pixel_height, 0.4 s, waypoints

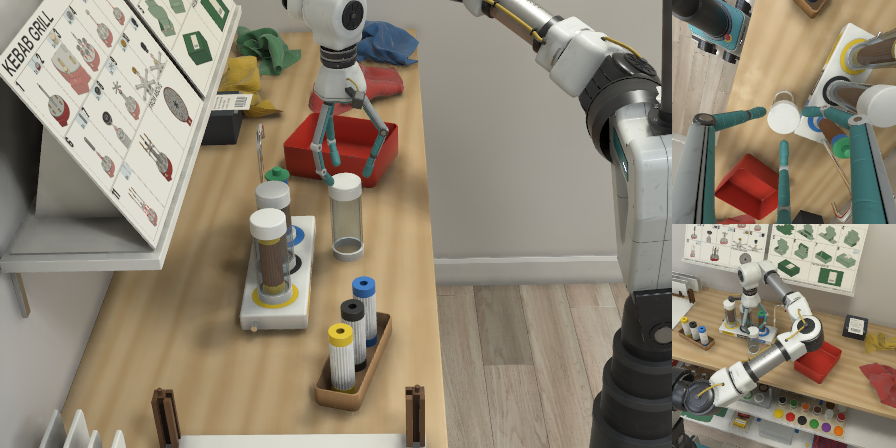R -28 867 1506, 0 100 0, -99 0 16, 62, tips 0 -37 200, 32 19 199, -32 19 199. Base. Camera 1042, -3 54 84, 100 5 0

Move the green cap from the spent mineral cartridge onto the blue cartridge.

R322152208500499500472t500516500i487492500m513492500 B500500500
